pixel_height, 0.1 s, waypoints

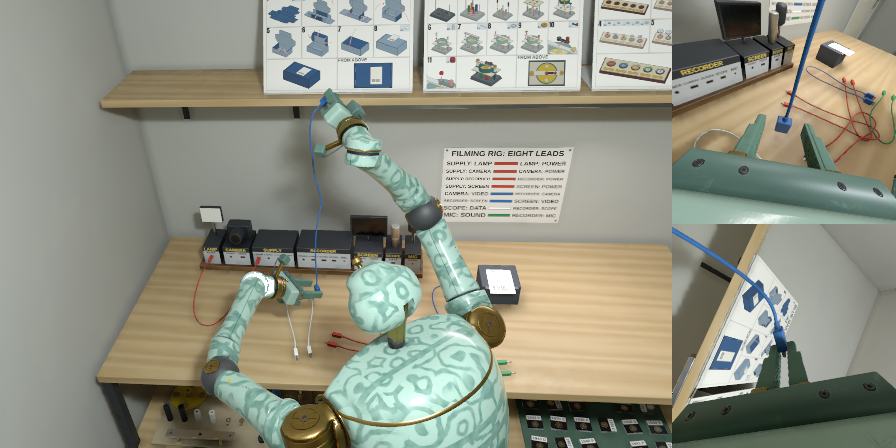R -33 523 1301, -32 -25 91, -61 -69 -40, 11. L -117 1119 1293, 73 49 47, 53 3 -85, 50. Base. Camera 1262, -3 57 82, 100 4 0

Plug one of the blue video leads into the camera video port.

R331095739501499499489 L315288138500500500500 B500501500
